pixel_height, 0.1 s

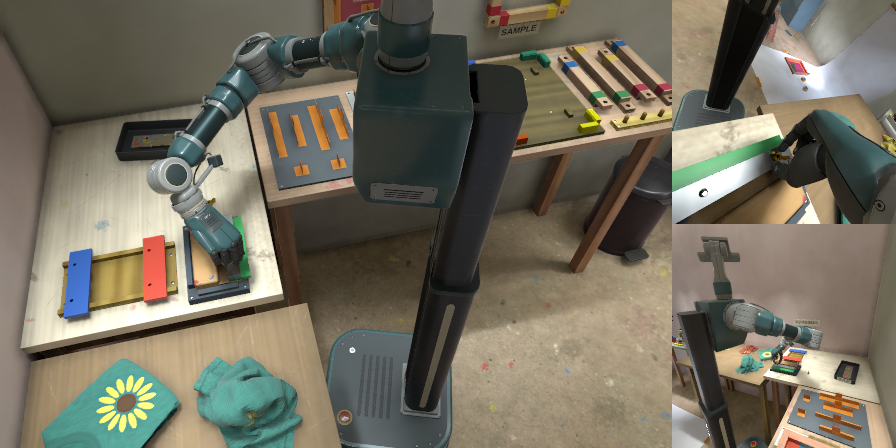R -241 934 685, 0 100 -1, 81 0 -59, 6, tips 15 31 125, 15 62 125, 7 43 73, -10 41 63, -22 40 58. Base. Camera 1005, -1 77 64, 100 1 0

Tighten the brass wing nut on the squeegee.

R230254072502545502501t500500500i500500500m499501501r500500501l501500501 B500500500
